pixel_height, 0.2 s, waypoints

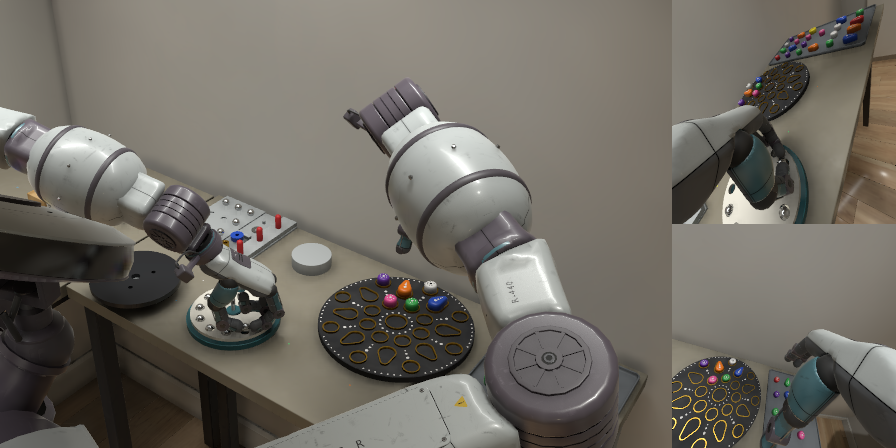R 173 683 1059, 0 100 0, 80 0 60, 119, tips 21 -14 152, 30 130 154, 6 130 155. L -138 938 1116, -8 100 -1, -96 -8 -25, 1, tips 24 -42 133, 27 -73 135, 9 -54 85. Camera 962, 1 54 84, 100 -2 0

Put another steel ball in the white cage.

R439227279 L245328025500500500501t500501500i500499500m500500500
